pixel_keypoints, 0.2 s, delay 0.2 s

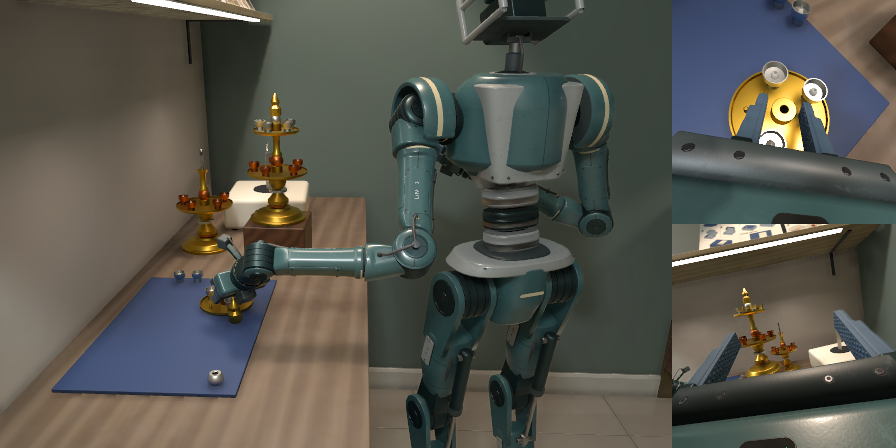R 232 -217 1537, -91 -41 4, 18 -31 93, 110. L -245 160 1260, -46 42 78, 80 -19 57, 37. Base. Camera 577, 0 -95 -31

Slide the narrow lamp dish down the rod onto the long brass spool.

R623407500 L408577501398602496383608506 B500500500
